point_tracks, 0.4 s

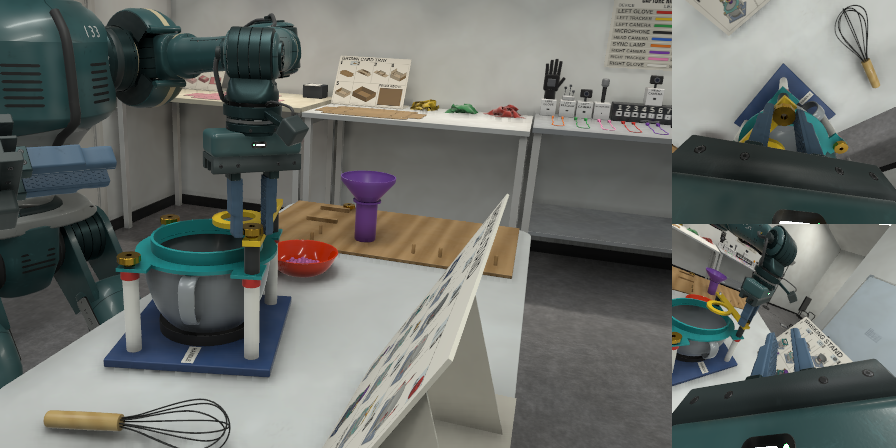R -222 -52 589, 79 -14 60, 47 -49 -73, 20. L -106 2 799, -5 96 29, -90 9 -43, 29. Base. Camera 439, 4 -96 -29
0: (-52.6, 179.1, 0.517)
1: (92.3, 178.2, 0.604)
2: (100.7, 154.3, 0.574)
10: (251.5, 129.3, 0.764)
11: (232.1, 226.1, 0.788)
12: (269.0, 222.7, 0.809)
base: (0.000, 0.000, 0.000)

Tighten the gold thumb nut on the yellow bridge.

0: (-52.3, 178.8, 0.517)
1: (92.6, 178.1, 0.604)
2: (101.0, 154.2, 0.575)
10: (252.2, 129.3, 0.765)
11: (244.2, 224.5, 0.797)
12: (260.1, 224.0, 0.802)
